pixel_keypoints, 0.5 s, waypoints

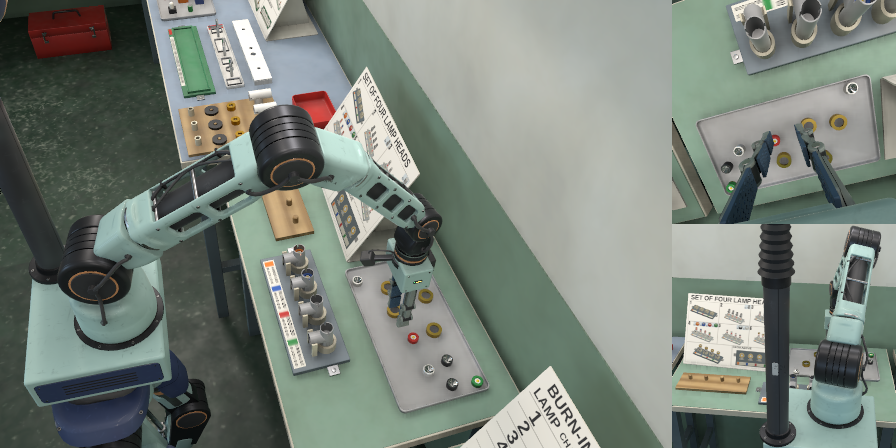R 133 180 1333, -5 69 73, -29 -71 65, 40. Base. Camera 1182, 4 -68 -73

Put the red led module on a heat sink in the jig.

R587597505584665505574631505
